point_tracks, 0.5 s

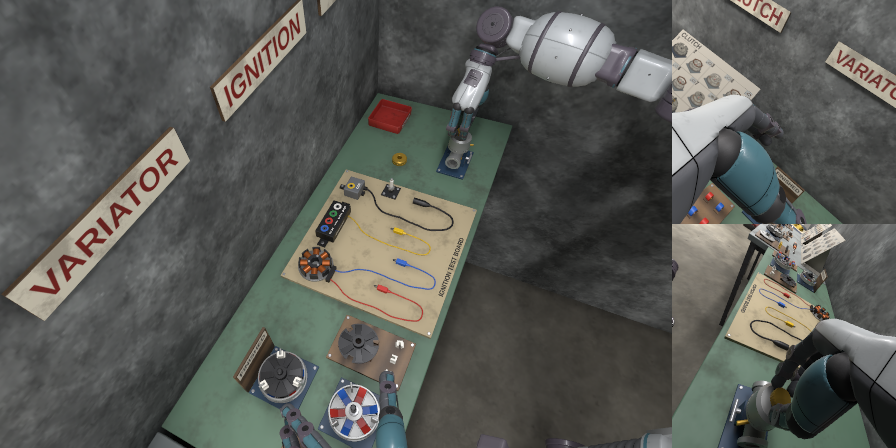R 345 -260 1132, 4 59 81, -61 65 -44, 20, tips 22 36 153, 35 76 155, 9 76 155. L 6 243 573, -28 -39 88, 94 -29 17, 119, tips 21 13 152, 30 -130 154, 6 -130 154. Base. Camera 921, -7 -58 -81
0: (471.9, 90.0, 1.035)
1: (465.4, 123.3, 1.141)
2: (458.4, 131.5, 1.123)
3: (0.022, 0.036, 0.153)
4: (0.035, 0.076, 0.155)
5: (0.009, 0.076, 0.155)
10: (369.8, 481.3, 0.468)
11: (385.7, 381.7, 0.585)
12: (290.7, 418.6, 0.562)
13: (0.021, 0.013, 0.152)
14: (0.030, -0.130, 0.154)
15: (0.006, -0.130, 0.154)
base: (0.000, 0.000, 0.000)

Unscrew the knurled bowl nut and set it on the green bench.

0: (472.5, 90.0, 1.034)
1: (472.5, 126.1, 1.132)
2: (452.8, 128.5, 1.130)
3: (0.022, 0.027, 0.152)
4: (0.034, 0.087, 0.154)
5: (0.009, 0.085, 0.155)
10: (370.5, 481.3, 0.468)
11: (386.3, 381.7, 0.585)
12: (291.2, 418.5, 0.561)
